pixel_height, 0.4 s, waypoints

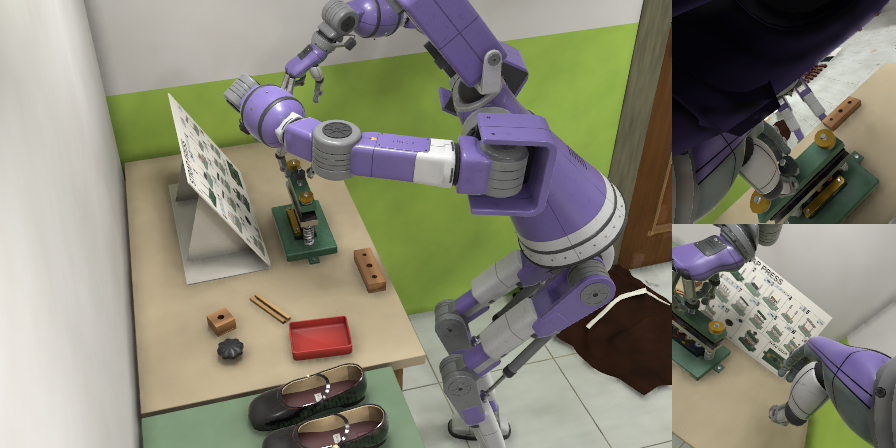R -110 933 1792, 0 100 0, -95 0 -32, 43, tips 15 18 124, 24 76 125, 6 76 126, -10 41 66. L -117 981 1537, 0 100 1, -100 0 -5, 34, tips 15 -23 124, 24 -72 125, 6 -71 126, -10 -40 63. Base. Camera 1155, -2 59 80, 100 3 0

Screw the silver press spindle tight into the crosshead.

R303099222500500500501t500500500i500500500m500500500r500500500 L298171173500469500501t500500500i500500500m501499500r500500503 B500500500
